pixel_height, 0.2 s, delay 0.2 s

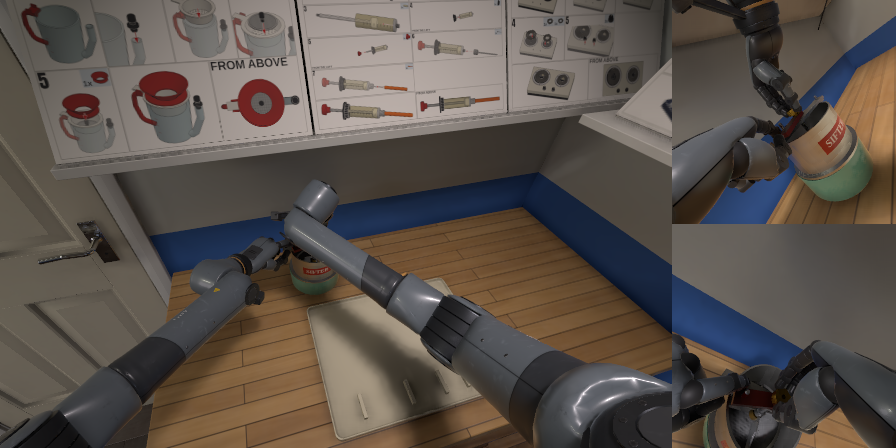R -59 573 610, -1 100 0, -4 0 100, 15, tips 14 29 123, 25 60 124, 6 62 125, -14 43 56. L -148 625 559, 21 89 41, -40 46 -79, 0, tips 35 -77 94, 30 -110 121, 6 -40 65, -13 -37 60. Base. Camera 745, 0 66 75, 100 0 0

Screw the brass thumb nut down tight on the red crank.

R312235170499496500485t511532487i499486494m500483492r500500500 L278265110497500502500t500500500i499514504m500500500r500500500 B500500500
